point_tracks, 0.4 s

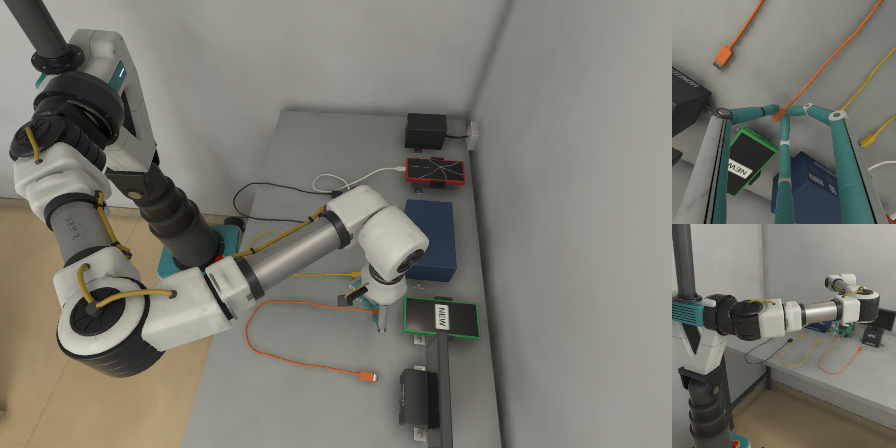R 83 182 750, 0 53 85, -3 -84 53, 9, tips 0 -14 199, 8 6 199, -7 6 199. Base. Camera 781, -3 -53 -84
0: (380.3, 287.2, 0.648)
1: (374.8, 315.4, 0.742)
2: (373.5, 302.0, 0.758)
3: (0.000, -0.014, 0.199)
4: (0.008, 0.006, 0.199)
5: (-0.007, 0.006, 0.199)
base: (0.000, 0.000, 0.000)

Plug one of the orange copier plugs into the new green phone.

0: (393.4, 286.4, 0.646)
1: (386.2, 312.7, 0.742)
2: (384.4, 303.6, 0.753)
3: (0.000, -0.006, 0.197)
4: (0.002, 0.001, 0.196)
5: (-0.001, 0.000, 0.196)
